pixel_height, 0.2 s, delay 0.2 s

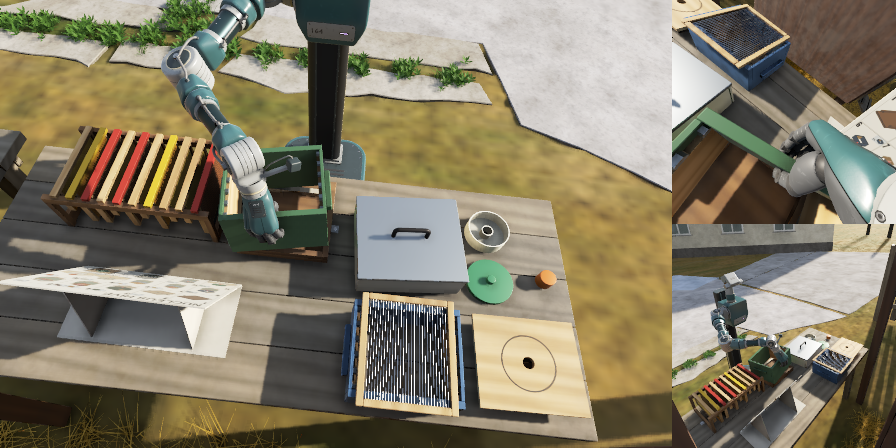R -98 882 495, 18 93 31, 11 30 -95, 13, tips 15 35 124, 21 63 125, 5 64 125, -12 62 121, -27 59 109. Base. Camera 1052, 4 87 49, 100 -5 0

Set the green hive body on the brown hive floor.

R280225174510518506487t498523491i499484494m500487494r500493497l499500500 B500500500
